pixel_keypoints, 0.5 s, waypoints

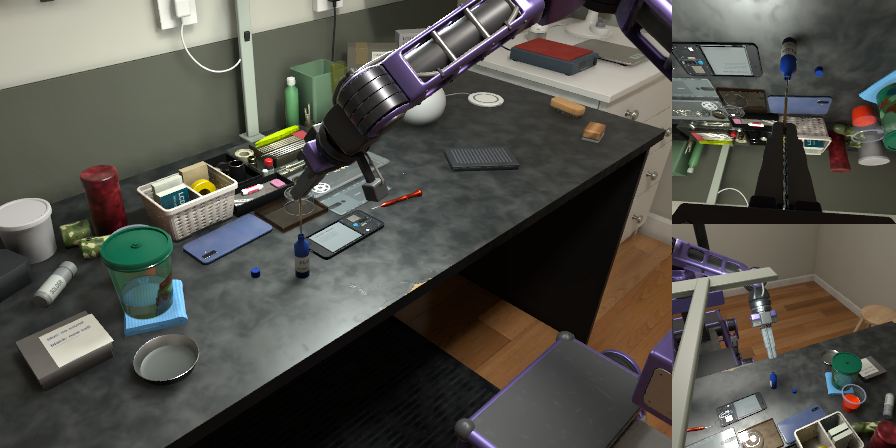R -54 -51 906, -40 39 83, -77 34 -54, 1. Camera 614, 0 -84 -54

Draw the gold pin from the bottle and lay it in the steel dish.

R495363481469422482459427485
